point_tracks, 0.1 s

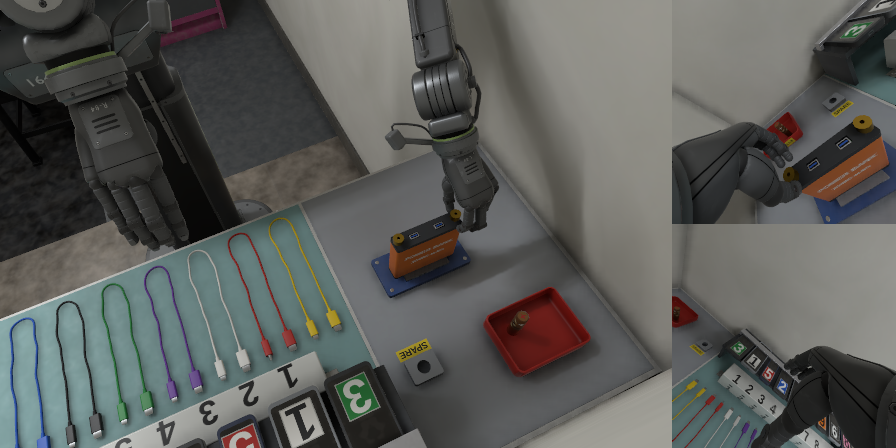R -175 -29 493, 6 52 85, 39 77 -50, 81, tips 13 -10 103, 18 89 104, 3 90 105, -11 90 102, -24 88 86. L 190 -12 750, 7 51 86, -48 -74 48, 24, tips 13 -21 105, 20 -57 105, 5 -58 105, -9 -34 55, -18 -33 50. Base. Camera 774, -6 -52 -85
0: (110.6, 111.1, 0.391)
1: (154.2, 160.1, 0.518)
2: (175.6, 233.3, 0.468)
3: (0.013, -0.010, 0.103)
4: (0.018, 0.089, 0.104)
5: (0.003, 0.090, 0.105)
6: (-0.011, 0.090, 0.102)
7: (-0.024, 0.088, 0.086)
10: (470.2, 168.0, 0.647)
11: (448.3, 204.8, 0.760)
12: (465.3, 225.5, 0.739)
13: (0.013, -0.021, 0.105)
14: (0.020, -0.057, 0.105)
15: (0.005, -0.058, 0.105)
16: (-0.009, -0.034, 0.055)
17: (-0.018, -0.033, 0.050)
base: (0.000, 0.000, 0.000)

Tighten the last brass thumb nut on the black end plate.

0: (110.8, 111.6, 0.391)
1: (154.5, 160.4, 0.518)
2: (175.9, 233.7, 0.468)
10: (478.3, 170.0, 0.645)
11: (455.2, 206.6, 0.758)
12: (472.4, 227.5, 0.737)
17: (-0.017, -0.033, 0.050)
